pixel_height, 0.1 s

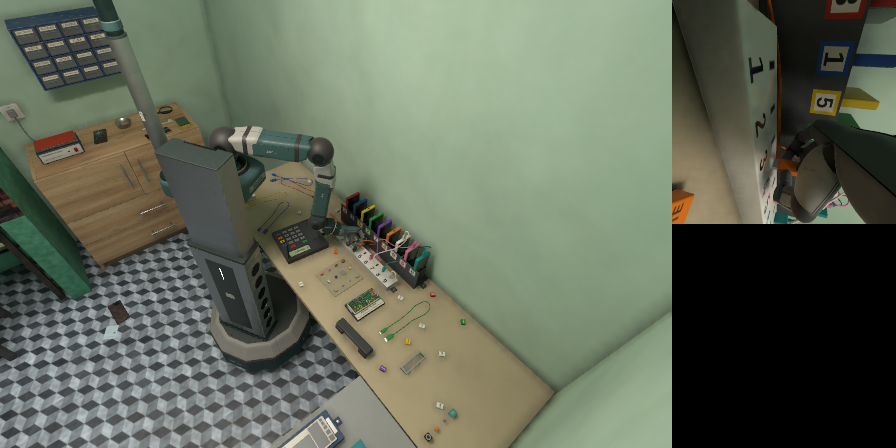R 132 1208 995, 53 62 -58, 79 -13 60, 0, tips 13 37 104, 19 60 107, 6 45 63. Base. Camera 1249, 1 73 69, 100 -1 0

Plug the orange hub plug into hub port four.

R360247038500500500499t508521487i503479486m501500500 B500500500
